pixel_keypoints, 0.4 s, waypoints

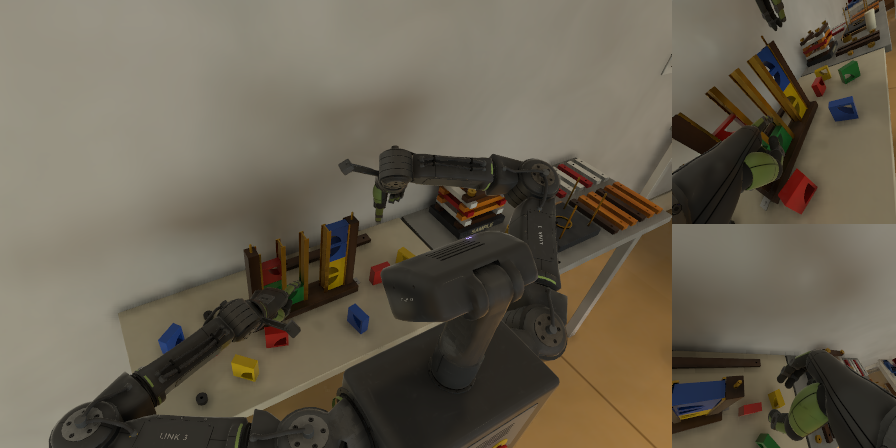R 106 -34 1109, -7 76 65, 14 -64 76, 38, tips 15 20 124, 24 73 125, 6 73 125, -10 40 66, -22 39 60. L -129 230 1061, 7 64 77, -27 75 -60, 0, tips 27 -83 87, 27 -143 97, 5 -40 64, -10 -37 59, -21 -38 54. Base. Camera 1736, 5 -75 -66

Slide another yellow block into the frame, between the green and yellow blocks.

R578446598565509593575490590t500499500i500500500m500500500r500500500l500500500 L484580499483625500482614500t500500501i500500500m500500500r500500500l501500501 B500500500
